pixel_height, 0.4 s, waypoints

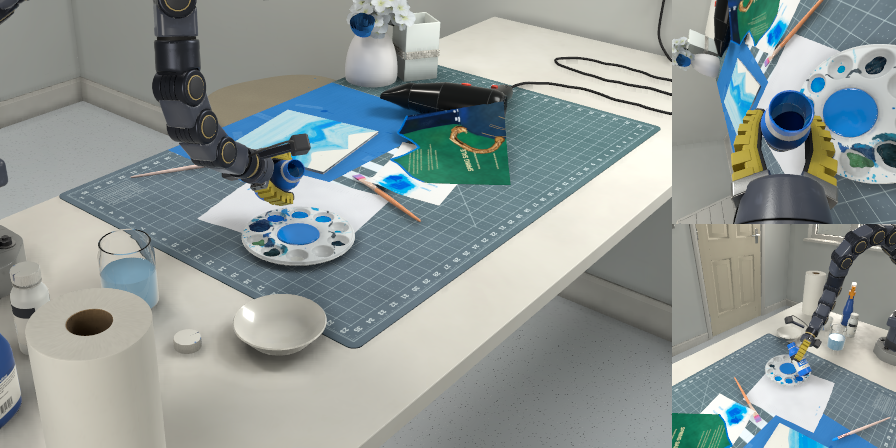R -74 629 1256, 49 56 67, 6 74 -67, 42. Camera 715, 1 49 87, 100 -1 0

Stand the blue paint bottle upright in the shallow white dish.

R293192108471482465490
